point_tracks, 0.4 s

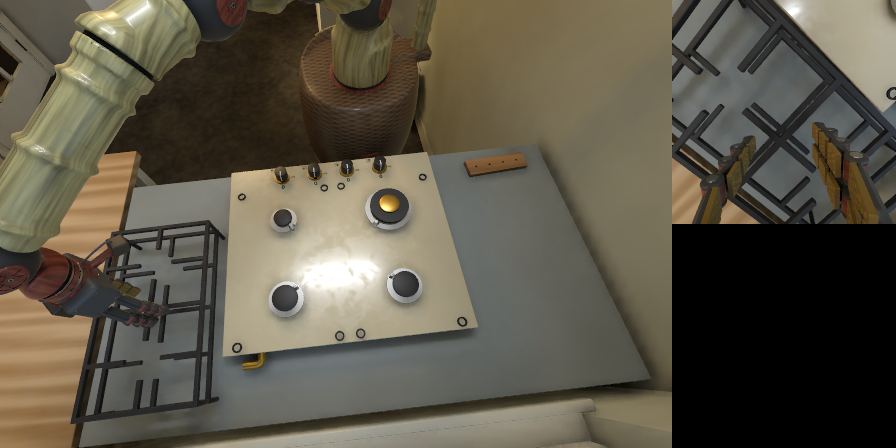R -388 157 604, 5 41 91, 78 55 -29, 66. Base. Camera 747, -4 -42 -91
0: (95.0, 288.8, 0.494)
1: (128.5, 288.6, 0.616)
2: (154.3, 315.5, 0.591)
base: (0.000, 0.000, 0.000)

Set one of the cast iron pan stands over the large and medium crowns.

0: (91.8, 291.9, 0.492)
1: (125.2, 291.4, 0.613)
2: (151.0, 318.9, 0.588)
